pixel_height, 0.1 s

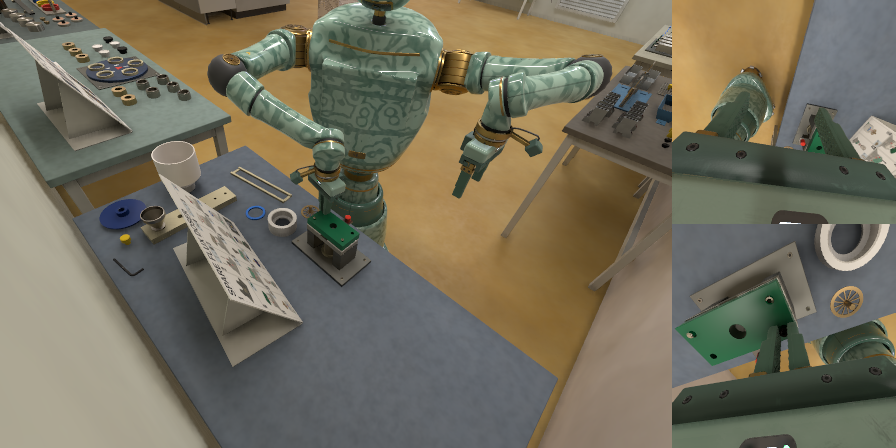R 14 652 677, 0 100 0, -58 0 82, 10. L 343 465 590, 0 100 0, -70 0 -71, 81. Base. Camera 792, 5 73 69, 100 -7 0

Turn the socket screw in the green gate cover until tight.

R324207140500500500513 L467183328 B500500500
